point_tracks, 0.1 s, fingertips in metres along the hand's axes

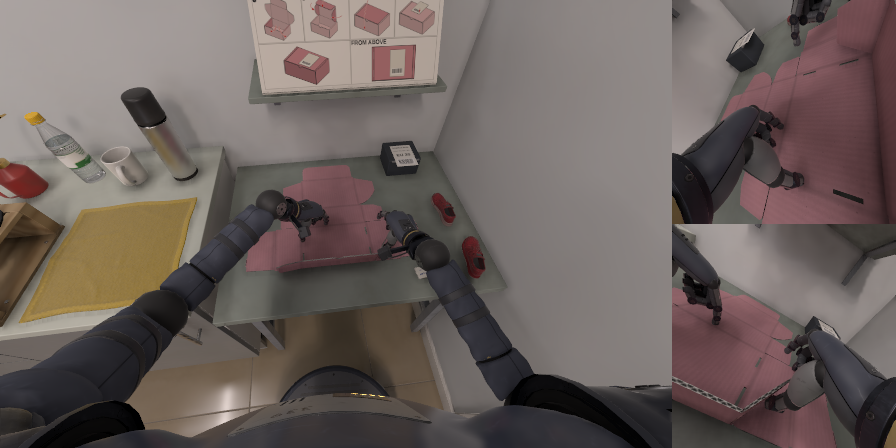R 140 22 761, -23 26 94, -12 -96 24, 53, tips 14 0 124, 15 93 125, 6 44 74, -10 40 66, -22 39 60. L -67 19 799, 0 58 81, -74 55 -39, 55, tips 15 1 124, 15 -94 126, 6 -44 74, -10 -40 66, -21 -39 59. Base. Head -3 54. Camera 671, 0 -59 -81
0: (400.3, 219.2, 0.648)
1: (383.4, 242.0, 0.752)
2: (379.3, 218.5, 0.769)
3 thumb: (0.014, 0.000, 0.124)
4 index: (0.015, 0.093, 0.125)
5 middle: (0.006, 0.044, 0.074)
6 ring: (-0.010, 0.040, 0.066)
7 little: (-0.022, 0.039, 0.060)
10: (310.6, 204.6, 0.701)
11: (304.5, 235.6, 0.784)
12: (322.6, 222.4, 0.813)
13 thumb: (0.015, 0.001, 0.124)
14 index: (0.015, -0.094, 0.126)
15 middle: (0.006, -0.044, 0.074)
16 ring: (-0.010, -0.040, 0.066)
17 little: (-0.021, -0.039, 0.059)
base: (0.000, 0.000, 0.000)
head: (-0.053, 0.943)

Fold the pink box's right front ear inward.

0: (399.7, 218.2, 0.654)
1: (383.0, 240.8, 0.758)
2: (379.1, 218.2, 0.775)
3 thumb: (0.016, 0.002, 0.125)
7 little: (-0.021, 0.039, 0.059)
10: (310.1, 210.1, 0.718)
11: (306.0, 238.8, 0.804)
12: (320.3, 228.3, 0.827)
13 thumb: (0.015, -0.010, 0.125)
14 index: (0.015, -0.094, 0.125)
17 little: (-0.022, -0.039, 0.060)
base: (0.000, 0.000, -0.001)
head: (-0.054, 0.943)
